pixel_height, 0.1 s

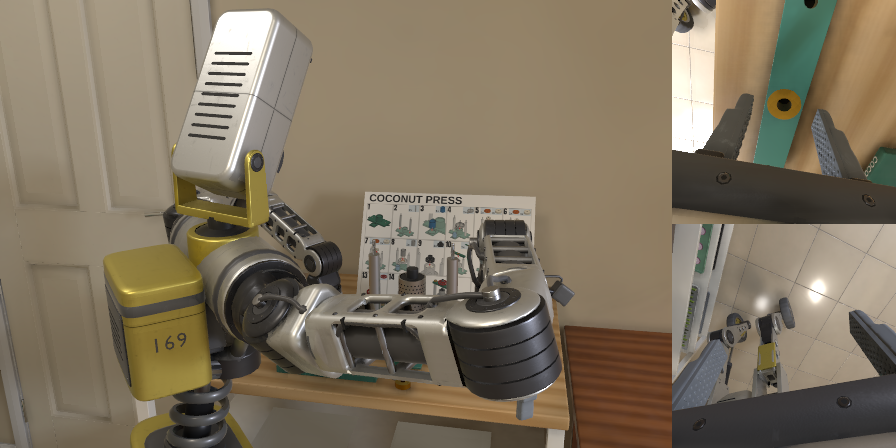R 205 505 837, 0 100 0, 37 0 -93, 110. L -42 678 1266, 0 100 0, 26 0 97, 53. Base. Camera 720, -1 30 95, 100 3 0

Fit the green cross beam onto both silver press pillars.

R497386214 L326357035 B500500500
